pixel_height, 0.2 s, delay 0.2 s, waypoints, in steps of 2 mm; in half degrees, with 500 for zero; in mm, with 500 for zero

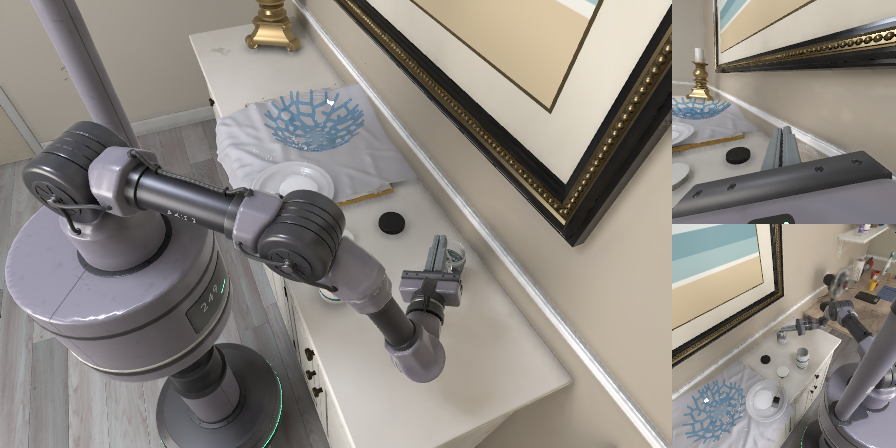R 224 711 540, 31 3 95, 90 -34 -28, 2. Camera 1764, 0 77 64, 100 0 0

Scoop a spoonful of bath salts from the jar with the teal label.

R432238529493499481498
